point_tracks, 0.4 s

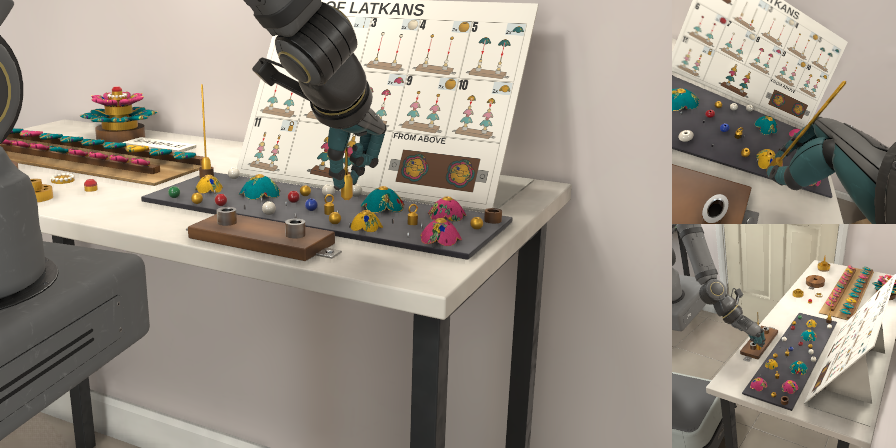R 14 -54 1005, -18 83 53, 72 -26 65, 4, tips 13 27 104, 13 49 105, 6 37 55. Camera 344, 0 -95 -31
0: (367.6, 84.1, 0.941)
1: (339.9, 179.1, 0.998)
2: (354.2, 174.6, 1.013)
3: (0.013, 0.027, 0.104)
4: (0.013, 0.049, 0.105)
5: (0.006, 0.037, 0.055)

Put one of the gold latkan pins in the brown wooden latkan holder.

0: (318.2, 98.6, 0.928)
1: (293.4, 194.0, 0.985)
2: (306.0, 190.0, 0.998)
3: (0.014, 0.034, 0.102)
4: (0.014, 0.043, 0.103)
5: (0.005, 0.037, 0.055)
